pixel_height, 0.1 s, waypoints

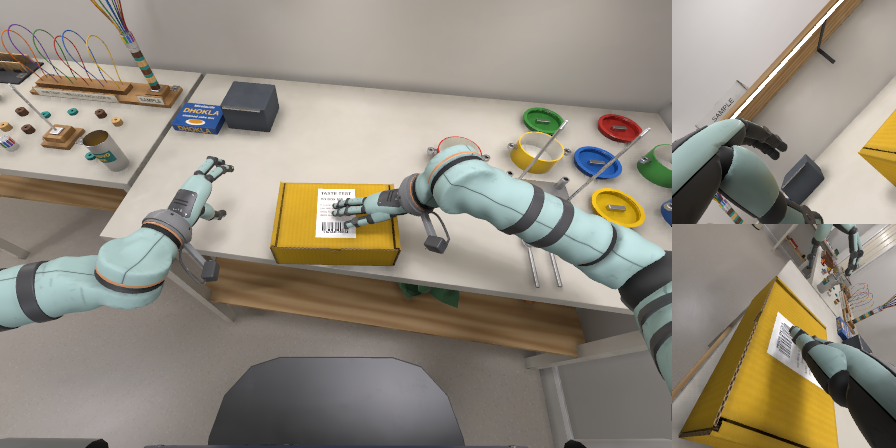R 79 479 292, 6 100 7, -93 3 37, 24, tips 46 87 62, 23 121 81, 4 128 87. L -200 412 325, 16 74 65, -18 67 -72, 69, tips 12 2 104, 17 -80 105, 4 -80 105. Base. Head 0 52. Camera 552, 0 85 53, 100 0 0

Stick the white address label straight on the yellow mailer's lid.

R376226072500499501501t500500500i500499501m500501499 L223190140500500500499t500499500i500501500m500500500 B500500500
